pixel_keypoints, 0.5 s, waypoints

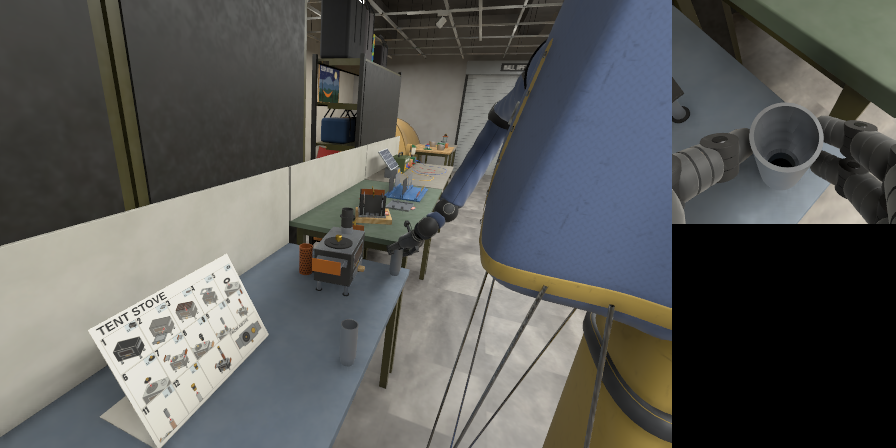R 280 124 1469, -27 43 86, 94 -7 33, 42, tips 0 -33 176, 15 31 178, -15 32 178. Base. Camera 721, 5 -94 -34

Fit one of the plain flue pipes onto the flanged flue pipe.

R573520497556537499565536496t500526490i500479493m500478494 B500500500
